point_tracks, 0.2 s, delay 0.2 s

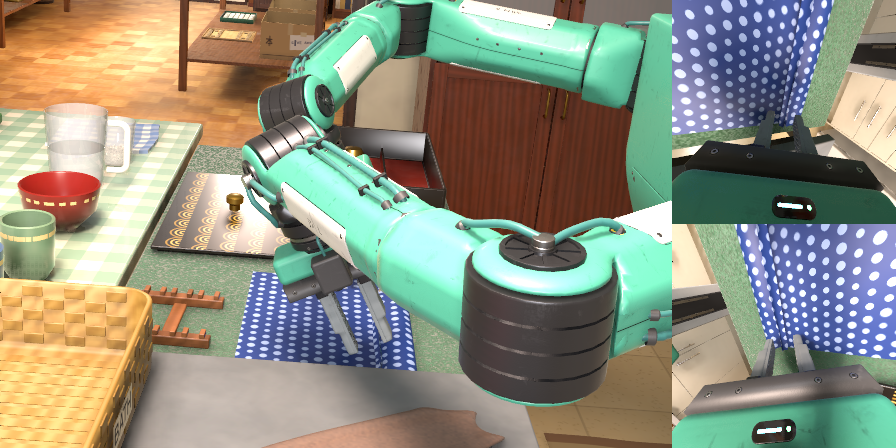R 34 43 1229, 39 86 32, -92 36 14, 28. L 32 117 1031, 38 86 33, 92 -36 -14, 28. Base. Camera 1229, 8 -93 -35
0: (324.4, 173.7, 1.191)
1: (379.5, 250.6, 1.226)
2: (344.4, 264.3, 1.233)
10: (321.6, 235.9, 0.992)
11: (386.6, 325.8, 1.027)
12: (344.9, 341.2, 1.034)
base: (0.000, 0.000, 0.000)

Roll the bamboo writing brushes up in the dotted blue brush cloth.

0: (339.0, 160.7, 1.174)
1: (397.4, 245.5, 1.199)
2: (329.9, 257.0, 1.223)
10: (342.8, 200.1, 0.965)
11: (386.1, 304.2, 1.005)
12: (340.7, 311.6, 1.009)
